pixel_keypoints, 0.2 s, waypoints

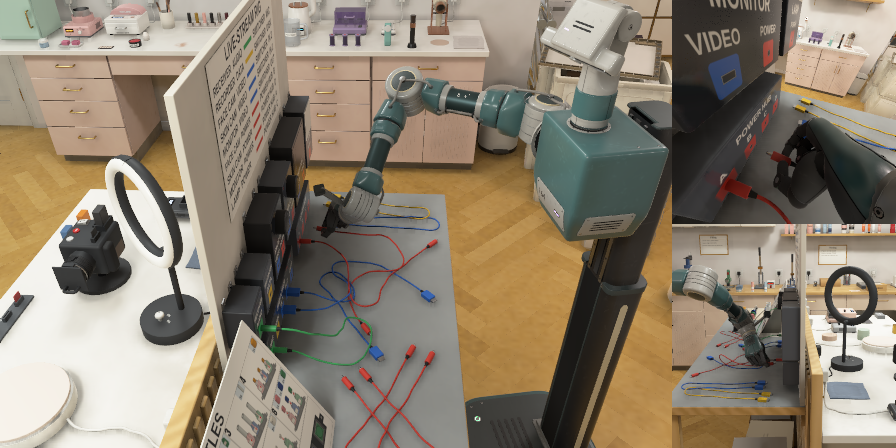R -34 21 1577, -46 69 56, 10 -59 80, 0, tips 18 36 107, 18 57 109, 6 46 62, -10 43 55, -22 42 50. Base. Camera 972, -3 -81 -58

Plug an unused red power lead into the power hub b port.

R507463501487511503487508499t503522484i505477482m500500499r500501500l500500500
